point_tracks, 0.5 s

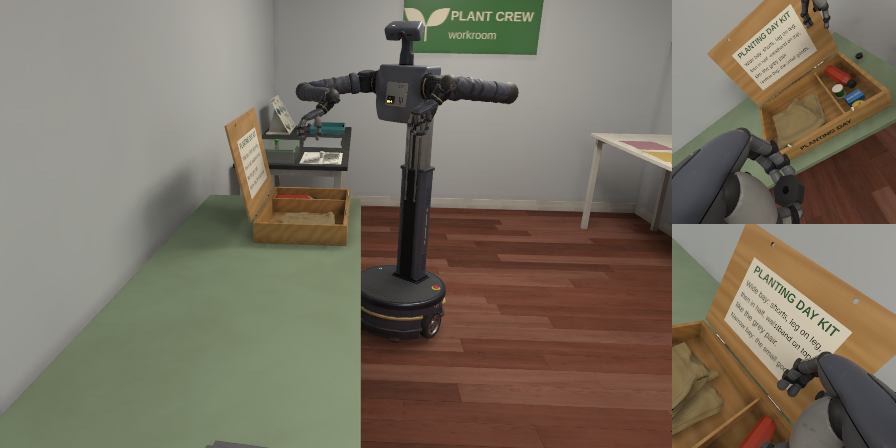R -120 -399 2453, -6 99 9, -91 -2 -41, 57, tips 14 11 125, 23 82 125, 6 83 125, -10 40 66, -21 39 60. L 344 -382 2217, -2 94 33, 100 -1 7, 26, tips 14 -25 124, 23 -66 125, 6 -66 125, -10 -43 56, -22 -42 51. Base. Camera 1588, 2 -94 -33
0: (310.3, 109.2, 2.443)
1: (316.6, 136.4, 2.469)
2: (301.0, 135.0, 2.437)
3: (0.014, 0.011, 0.125)
4: (0.023, 0.082, 0.125)
5: (0.006, 0.083, 0.125)
6: (-0.010, 0.040, 0.066)
7: (-0.021, 0.039, 0.060)
10: (420.4, 101.0, 2.178)
11: (423.7, 130.6, 2.219)
12: (412.8, 130.6, 2.216)
13: (0.014, -0.025, 0.124)
14: (0.023, -0.066, 0.125)
15: (0.006, -0.066, 0.125)
16: (-0.010, -0.043, 0.056)
17: (-0.022, -0.042, 0.051)
base: (0.000, 0.000, 0.000)

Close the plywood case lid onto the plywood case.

0: (310.2, 108.1, 2.442)
1: (316.5, 135.4, 2.468)
2: (300.9, 134.0, 2.436)
4: (0.023, 0.083, 0.125)
10: (420.5, 99.9, 2.177)
11: (422.1, 129.5, 2.218)
12: (414.8, 129.5, 2.216)
13: (0.016, -0.046, 0.118)
14: (0.023, -0.058, 0.123)
15: (0.006, -0.055, 0.120)
16: (-0.010, -0.043, 0.055)
17: (-0.021, -0.041, 0.051)
